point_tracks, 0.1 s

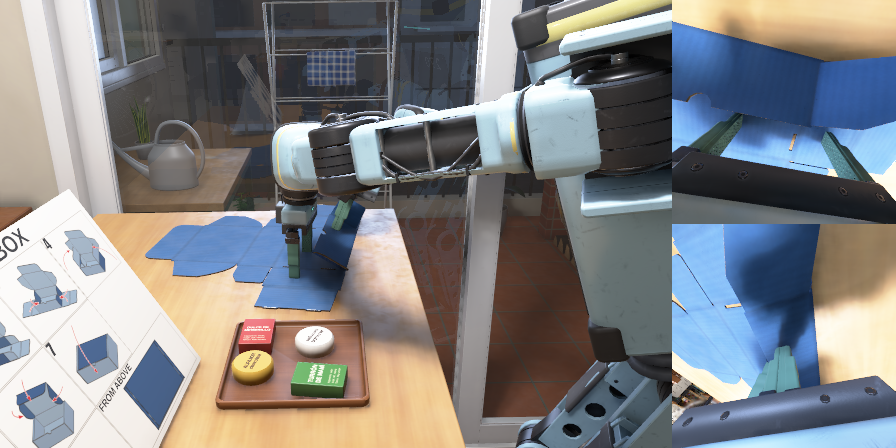R 3 0 1240, -36 92 13, 93 37 -2, 0. L -69 68 1141, 0 93 37, -15 37 -92, 110. Base. Camera 496, -1 -93 -37
0: (357.2, 170.9, 1.225)
1: (332.2, 221.4, 1.241)
2: (340.9, 224.9, 1.240)
10: (298.9, 200.1, 1.096)
11: (292.9, 272.0, 1.081)
12: (306.5, 244.2, 1.200)
base: (0.000, 0.000, 0.000)

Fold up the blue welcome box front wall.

0: (354.7, 179.9, 1.234)
1: (331.4, 230.6, 1.250)
2: (340.1, 233.8, 1.249)
10: (299.3, 208.1, 1.101)
11: (293.7, 279.9, 1.086)
12: (308.1, 251.5, 1.205)
